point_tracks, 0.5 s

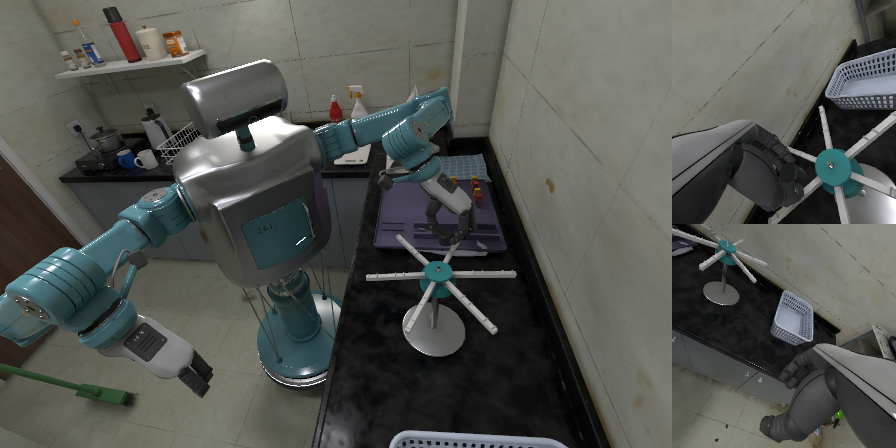R -240 232 494, -8 67 74, 89 38 -25, 52, tips 15 14 124, 21 80 125, 4 80 125. L 238 22 665, 14 77 62, -82 -27 51, 25, tips 15 -24 124, 24 -64 126, 6 -65 126. Base. Camera 766, -14 -77 -62
0: (157.9, 339.5, 0.405)
1: (166.9, 358.2, 0.503)
2: (201.7, 380.5, 0.485)
3: (0.015, 0.014, 0.124)
4: (0.021, 0.080, 0.125)
5: (0.004, 0.080, 0.125)
10: (451.6, 185.7, 0.590)
11: (435.8, 230.2, 0.677)
12: (456.9, 236.2, 0.653)
13: (0.015, -0.024, 0.124)
14: (0.024, -0.064, 0.126)
15: (0.006, -0.065, 0.126)
base: (0.000, 0.000, 0.000)

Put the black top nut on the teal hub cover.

0: (157.9, 339.9, 0.405)
1: (166.8, 358.5, 0.503)
2: (201.7, 380.9, 0.485)
10: (448.3, 193.4, 0.575)
11: (436.0, 238.9, 0.658)
12: (450.4, 243.2, 0.642)
13: (0.015, -0.029, 0.124)
14: (0.023, -0.060, 0.125)
15: (0.006, -0.063, 0.125)
